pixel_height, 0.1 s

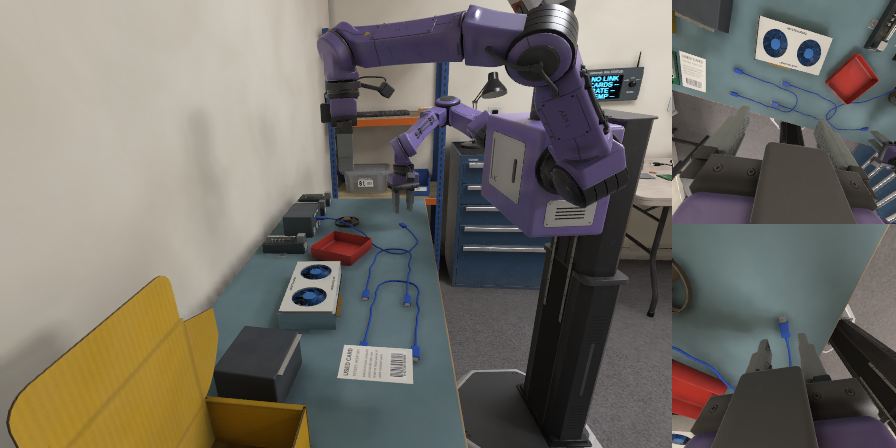R 205 439 1219, 0 100 0, 96 0 27, 40. L 12 166 778, 0 100 0, 3 0 100, 94. Base. Camera 507, -2 37 93, 100 6 0

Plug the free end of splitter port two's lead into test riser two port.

R402208064 L345158341 B500500500
